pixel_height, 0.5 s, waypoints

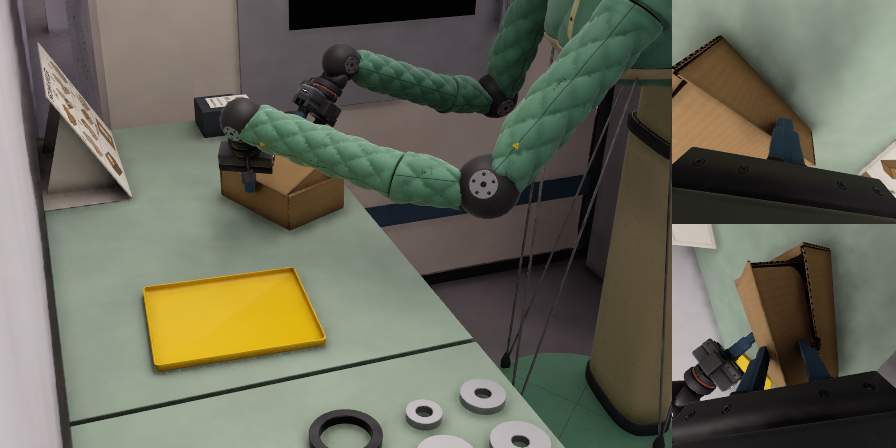R -82 750 1815, -47 77 -44, 56 64 53, 42. L -180 802 1698, 0 90 44, -100 -4 7, 0. Base. Camera 875, 0 47 88, 100 -1 0

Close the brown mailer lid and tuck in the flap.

R299145116500500500517 L249185073500500500501 B500500500
